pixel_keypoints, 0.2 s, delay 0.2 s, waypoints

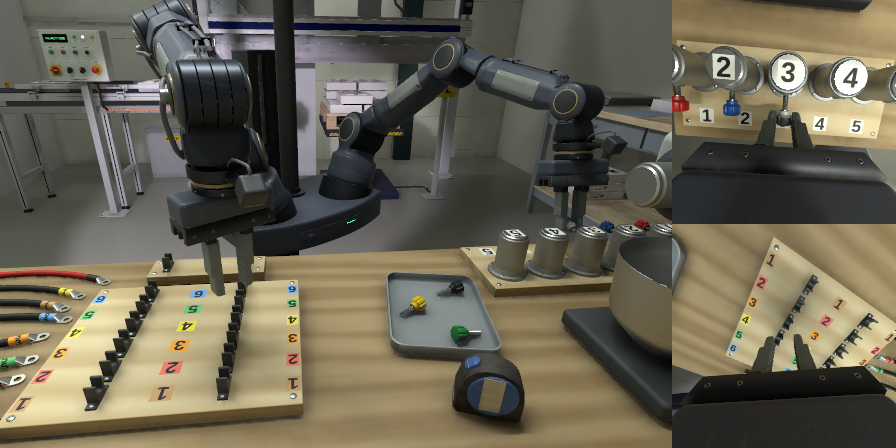R -132 70 500, -1 91 41, -76 26 -60, 27. L 443 0 751, 3 99 16, -99 4 -9, 20. Camera 1231, 1 -91 -41

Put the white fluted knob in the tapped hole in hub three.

R386447500412572499378591499 L718409497725502500735498494
